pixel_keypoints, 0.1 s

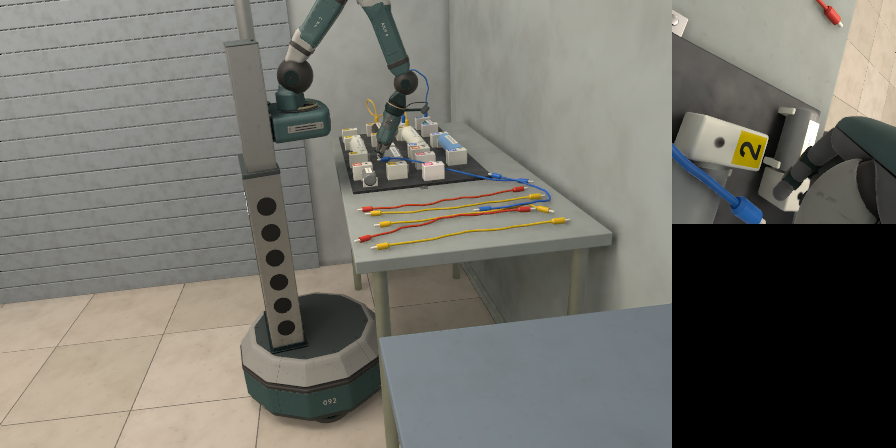R 161 -243 1743, -4 50 87, -52 73 -44, 14, tips 15 26 124, 16 67 125, 6 43 74. Base. Camera 1371, -10 -92 -39

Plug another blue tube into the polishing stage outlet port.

R552354501549386499546394502t501500500i500500500m500500500 B500500500
